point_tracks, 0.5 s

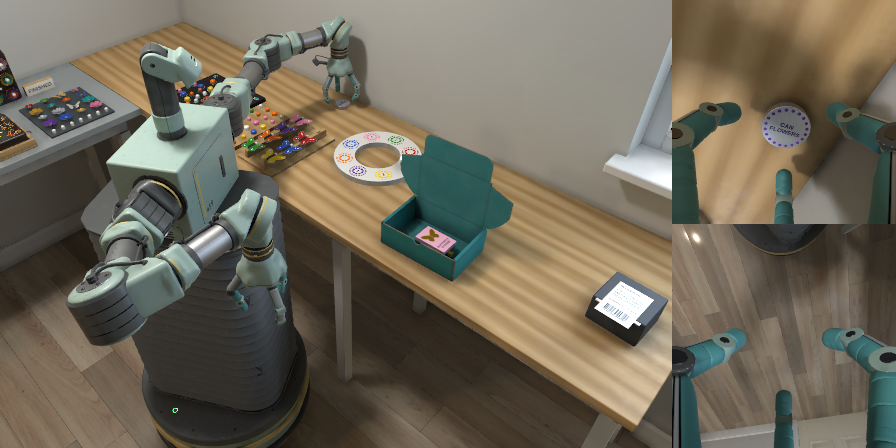R -140 163 1140, 3 75 66, 100 -5 2, 79, tips 0 -48 147, 41 24 147, -41 23 146. L 15 -462 2015, 2 75 66, -15 -65 75, 88, tips 0 52 147, 45 -26 146, -45 -26 146. Base. Camera 1032, -3 -75 -66
0: (259.3, 261.4, 1.061)
1: (241.6, 304.4, 1.139)
2: (290.5, 301.9, 1.141)
3: (0.000, -0.048, 0.147)
4: (0.041, 0.024, 0.147)
5: (-0.041, 0.023, 0.146)
10: (338.5, 62.8, 1.936)
11: (336.8, 87.2, 2.055)
12: (341.6, 101.6, 1.975)
13: (0.000, 0.052, 0.147)
14: (0.045, -0.026, 0.146)
15: (-0.045, -0.026, 0.146)
base: (0.000, 0.000, 0.000)

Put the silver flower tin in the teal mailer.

0: (259.3, 261.4, 1.061)
1: (241.7, 304.4, 1.139)
2: (290.4, 301.9, 1.141)
3: (0.000, -0.049, 0.147)
5: (-0.041, 0.024, 0.147)
10: (340.4, 70.4, 1.955)
11: (339.3, 96.2, 2.063)
12: (342.7, 106.6, 2.005)
13: (0.000, 0.035, 0.147)
14: (0.031, -0.018, 0.146)
15: (-0.031, -0.018, 0.146)
